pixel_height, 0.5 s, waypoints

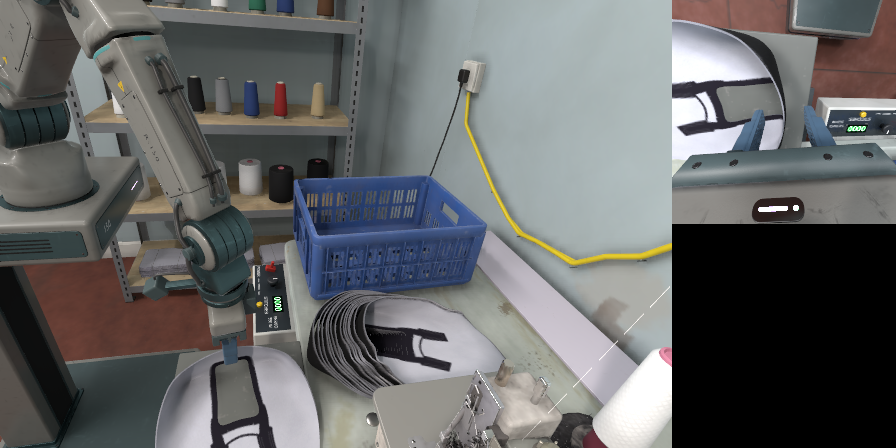R -144 478 426, -5 99 12, -35 -13 93, 49. Camera 553, 3 49 87, 100 -7 0

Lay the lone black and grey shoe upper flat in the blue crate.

R231354035499500501500
